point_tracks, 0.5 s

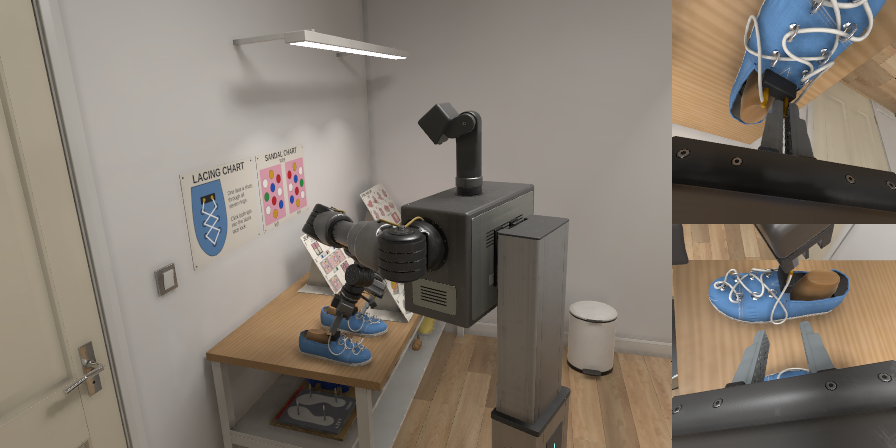R 75 297 1702, -50 82 -29, -85 -42 31, 36. L -8 349 1615, -41 87 26, -7 26 -96, 5. Base. Camera 852, -7 -96 -25
0: (372.7, 278.4, 1.736)
1: (363.3, 311.2, 1.693)
2: (349.4, 303.6, 1.710)
10: (347.4, 297.6, 1.583)
11: (332.3, 329.4, 1.603)
12: (332.8, 325.9, 1.627)
base: (0.000, 0.000, 0.000)

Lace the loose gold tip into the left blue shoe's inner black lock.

0: (373.0, 278.1, 1.735)
1: (363.6, 310.8, 1.692)
2: (349.6, 303.3, 1.709)
10: (347.6, 298.1, 1.583)
11: (332.4, 329.4, 1.606)
12: (332.9, 326.6, 1.625)
